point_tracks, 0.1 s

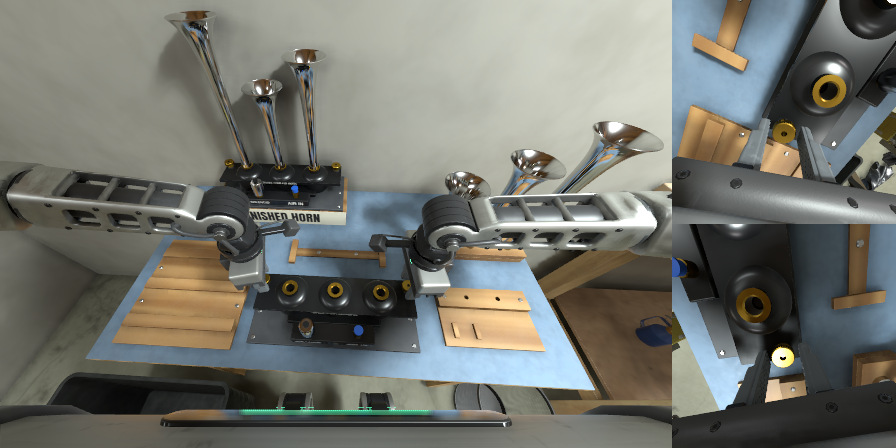R 154 128 472, 0 62 78, -2 -78 62, 35. L -157 115 481, 0 62 78, 19 77 -61, 34. Base. Head 0 52. Camera 517, 0 -62 -78
0: (426.0, 254.4, 0.378)
1: (411.1, 296.4, 0.455)
2: (405.3, 271.7, 0.489)
10: (244.1, 246.4, 0.387)
11: (261.8, 288.8, 0.464)
12: (262.1, 265.6, 0.497)
base: (0.000, 0.000, 0.000)
head: (0.000, 0.900)

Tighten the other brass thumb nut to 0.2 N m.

0: (426.0, 254.7, 0.378)
1: (417.3, 294.6, 0.458)
2: (399.5, 273.5, 0.487)
10: (244.0, 246.5, 0.387)
11: (268.4, 285.9, 0.468)
12: (255.9, 268.0, 0.494)
